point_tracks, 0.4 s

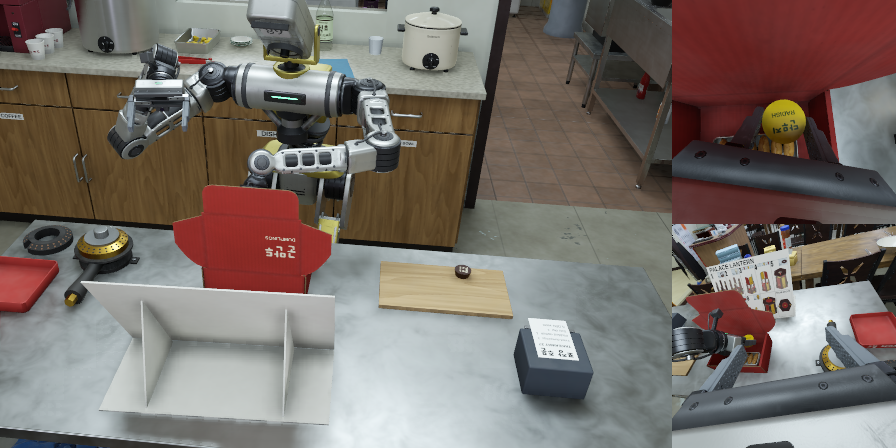R -412 -228 1431, 8 87 -49, -99 3 -11, 110. L -217 65 1404, -23 97 0, -93 -22 28, 55. Base. Camera 1706, 3 -84 -53
0: (159.8, 84.9, 1.490)
1: (185.5, 124.0, 1.438)
2: (127.9, 124.7, 1.424)
10: (251.1, 200.1, 1.404)
11: (224.5, 247.8, 1.414)
12: (254.0, 255.5, 1.393)
base: (0.000, 0.000, 0.000)

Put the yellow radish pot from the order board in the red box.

0: (159.8, 85.0, 1.490)
1: (185.5, 124.1, 1.438)
2: (127.8, 124.8, 1.424)
10: (250.7, 224.3, 1.428)
11: (225.0, 271.3, 1.437)
12: (253.3, 278.8, 1.417)
